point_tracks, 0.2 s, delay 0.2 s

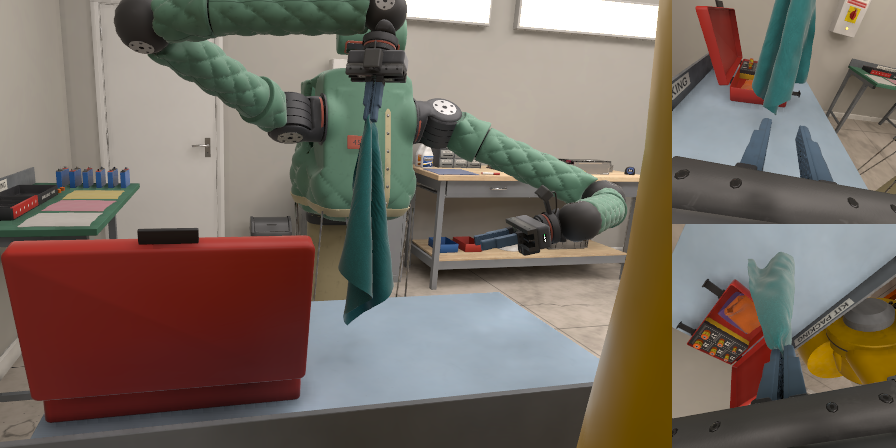R 67 -210 967, -13 99 -7, 94 11 -31, 3. L 311 38 1061, -98 21 -2, -7 -23 97, 30. Base. Camera 504, 4 -97 -22
0: (377.8, 53.8, 0.975)
1: (364.2, 113.8, 0.970)
2: (375.5, 114.3, 0.963)
10: (537.4, 229.2, 1.063)
11: (478.3, 238.1, 1.085)
12: (486.7, 244.3, 1.037)
base: (0.000, 0.000, 0.000)

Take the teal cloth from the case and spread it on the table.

0: (380.7, 53.0, 0.958)
1: (363.9, 114.2, 0.962)
2: (372.8, 114.5, 0.950)
10: (537.5, 229.3, 1.064)
11: (478.4, 238.2, 1.086)
12: (486.7, 244.4, 1.037)
